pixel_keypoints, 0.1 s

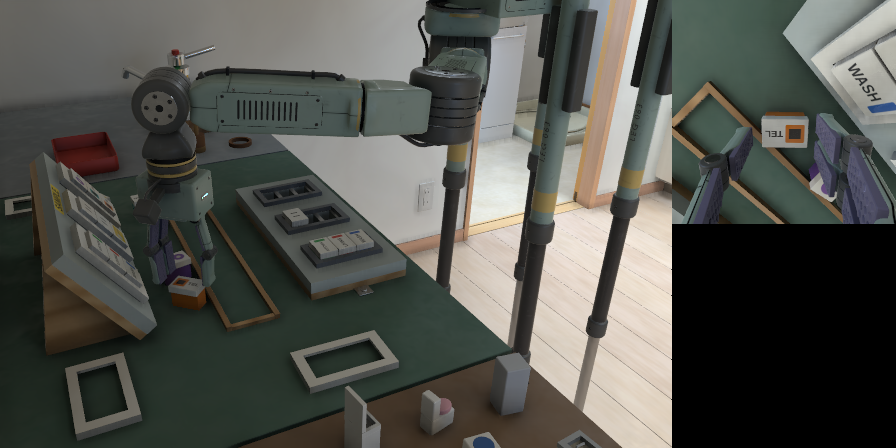R -212 64 908, 0 88 47, -96 -13 25, 56. Base. Camera 540, 0 -88 -47

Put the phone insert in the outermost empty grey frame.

R340459505 B500500500
